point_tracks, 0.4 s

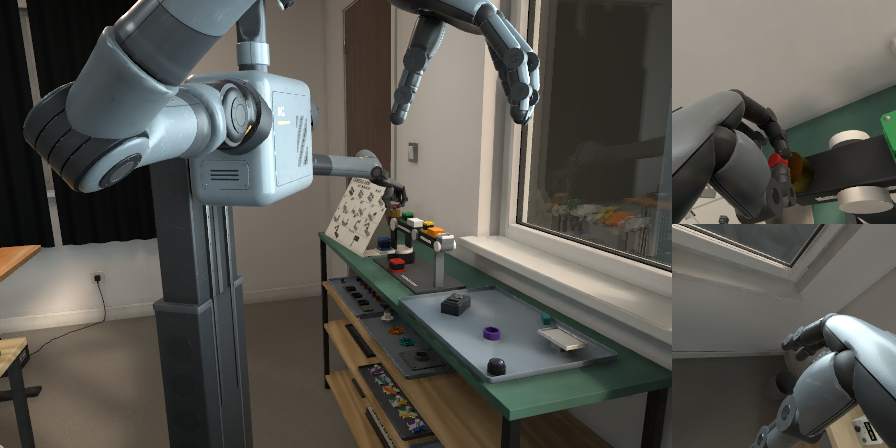R 117 -111 459, 3 98 21, 91 7 -42, 96, tips 17 -13 122, 29 106 123, 6 107 125, -18 107 121. L 221 -55 1746, 11 95 29, -81 25 -53, 0, tips 16 -35 106, 24 -53 108, 6 -45 63, -14 -42 56. Base. Camera 515, -2 -98 -21
0: (459.4, -25.8, 0.433)
1: (398.2, 110.9, 0.484)
2: (519.7, 106.8, 0.435)
3: (0.017, -0.013, 0.122)
4: (0.029, 0.106, 0.123)
5: (0.006, 0.107, 0.125)
6: (-0.018, 0.107, 0.121)
10: (392.6, 176.0, 1.711)
11: (392.9, 208.6, 1.740)
12: (396.9, 207.3, 1.751)
13: (0.016, -0.035, 0.106)
14: (0.024, -0.053, 0.108)
15: (0.006, -0.045, 0.063)
16: (-0.014, -0.042, 0.056)
base: (0.000, 0.000, 0.000)

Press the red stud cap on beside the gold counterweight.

0: (458.8, -25.9, 0.435)
1: (397.9, 110.5, 0.485)
2: (519.0, 106.3, 0.436)
10: (392.6, 175.2, 1.713)
11: (392.8, 207.8, 1.742)
12: (396.9, 206.5, 1.753)
13: (0.021, -0.052, 0.098)
14: (0.024, -0.038, 0.097)
16: (-0.014, -0.042, 0.057)
